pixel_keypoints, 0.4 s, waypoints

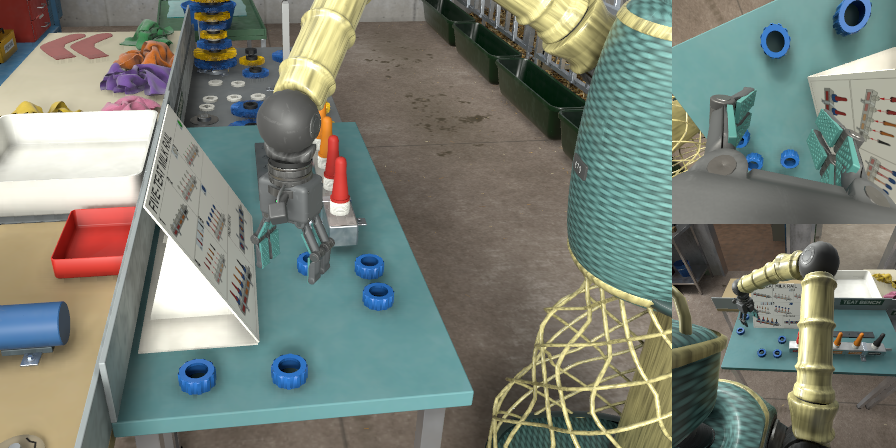R -67 58 1039, -1 86 51, -89 -24 40, 78. Base. Camera 717, 2 -87 -50

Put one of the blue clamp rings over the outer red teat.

R450552450482667454423641450
